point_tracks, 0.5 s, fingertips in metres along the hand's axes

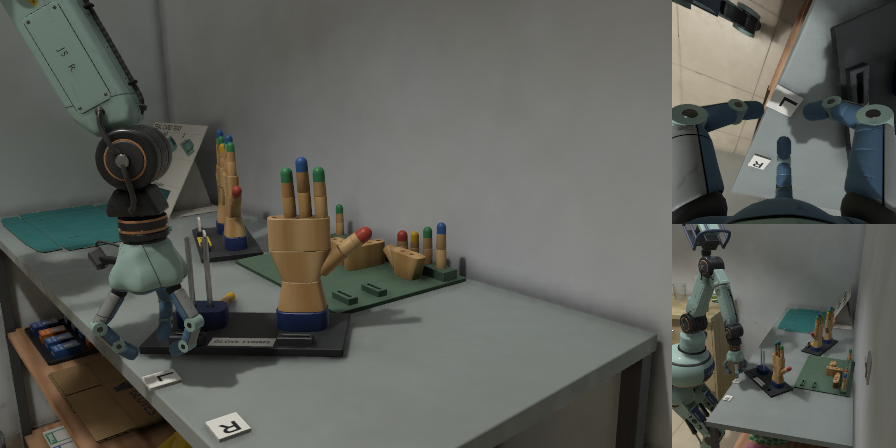R -231 163 784, 4 97 23, 84 -16 52, 47, tips 0 -32 135, 27 16 133, -27 15 133. Base. Camera 372, -3 -97 -22
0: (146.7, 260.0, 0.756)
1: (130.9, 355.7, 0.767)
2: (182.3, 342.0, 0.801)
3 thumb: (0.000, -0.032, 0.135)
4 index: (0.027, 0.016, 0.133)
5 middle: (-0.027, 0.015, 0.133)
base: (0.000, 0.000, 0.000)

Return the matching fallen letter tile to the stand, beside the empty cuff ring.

0: (147.2, 261.5, 0.757)
1: (130.9, 357.2, 0.767)
2: (183.0, 343.3, 0.802)
3 thumb: (0.000, -0.033, 0.134)
5 middle: (-0.028, 0.016, 0.133)
